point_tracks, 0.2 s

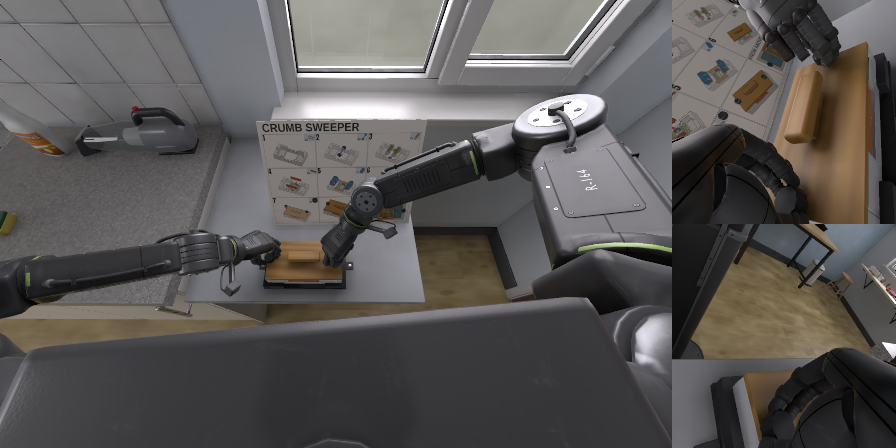R 9 90 610, 2 46 89, -75 59 -29, 18, tips 12 23 104, 20 53 105, 5 55 105, -8 34 53, -18 32 48. L -173 88 608, 0 47 88, -74 59 -32, 18, tips 12 -24 105, 20 -54 105, 5 -55 105, -8 -34 52, -17 -33 48. Base. Head -5 62. Camera 652, 0 -47 -88
0: (338.1, 238.9, 0.503)
1: (343.8, 253.0, 0.615)
2: (332.9, 262.2, 0.604)
3: (0.012, 0.023, 0.104)
4: (0.020, 0.053, 0.105)
5: (0.005, 0.055, 0.105)
6: (-0.008, 0.034, 0.053)
7: (-0.018, 0.032, 0.048)
10: (254.3, 237.9, 0.503)
11: (262.0, 261.9, 0.602)
12: (274.3, 252.4, 0.615)
13: (0.012, -0.024, 0.105)
14: (0.020, -0.054, 0.105)
15: (0.005, -0.055, 0.105)
16: (-0.008, -0.034, 0.052)
17: (-0.017, -0.033, 0.048)
base: (0.000, 0.000, 0.000)
head: (-0.087, 1.080)

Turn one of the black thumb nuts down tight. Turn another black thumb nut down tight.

0: (338.7, 238.1, 0.503)
1: (342.7, 255.7, 0.611)
2: (334.3, 258.7, 0.608)
3: (0.013, 0.033, 0.102)
4: (0.019, 0.047, 0.104)
5: (0.005, 0.048, 0.103)
6: (-0.008, 0.034, 0.051)
7: (-0.017, 0.033, 0.046)
10: (254.3, 237.9, 0.503)
11: (264.0, 258.9, 0.606)
12: (272.7, 255.3, 0.611)
13: (0.014, -0.038, 0.101)
14: (0.019, -0.048, 0.103)
15: (0.005, -0.049, 0.103)
16: (-0.008, -0.034, 0.051)
17: (-0.017, -0.033, 0.047)
